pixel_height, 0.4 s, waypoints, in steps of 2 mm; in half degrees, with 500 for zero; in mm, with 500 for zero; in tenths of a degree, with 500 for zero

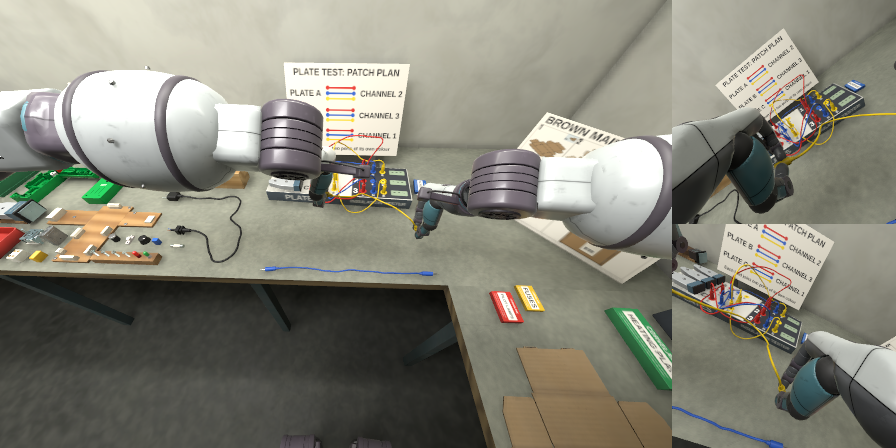R 210 444 348, -11 99 -7, 14 8 99, 0, tips 21 44 153, 24 70 155, 9 55 79. L -35 375 395, -4 100 7, -9 7 -99, 0, tips 24 -44 132, 28 -68 135, 9 -56 78. Base. Camera 1352, 0 78 63, 100 0 0

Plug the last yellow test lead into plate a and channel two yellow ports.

R403213469505492522501t504516495i503485495m500500500 L301213448500500500500t503489496i503513492m500500500 B500500500
